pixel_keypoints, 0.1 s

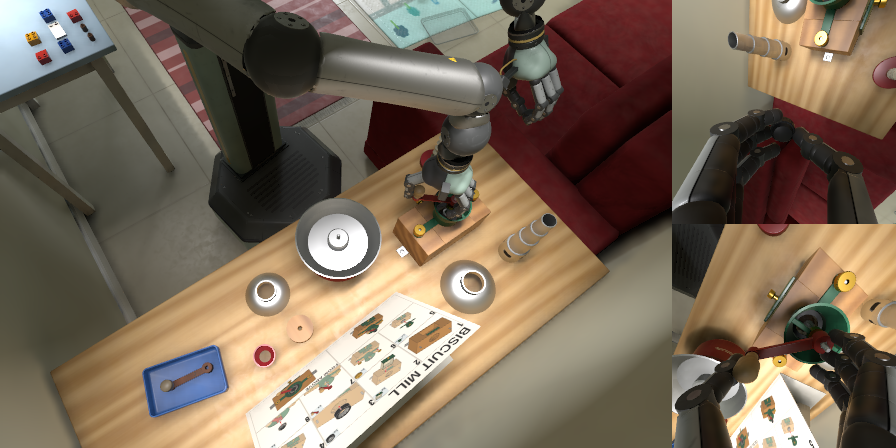R 209 -53 892, 0 41 91, 97 24 -11, 87, tips 0 -55 145, 23 57 146, 0 50 147, -23 38 147. L 394 -231 858, 35 67 65, -57 -40 72, 21, tips 0 19 145, 23 -11 145, 0 -20 147, -23 -10 145. Base. Camera 977, 2 -38 -92

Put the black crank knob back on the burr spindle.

R611418503570453503623471503t500499500i500500501m500500501r500501500 L689247500686327494698332506t500491497i500502499m500514495r500500500 B500500500
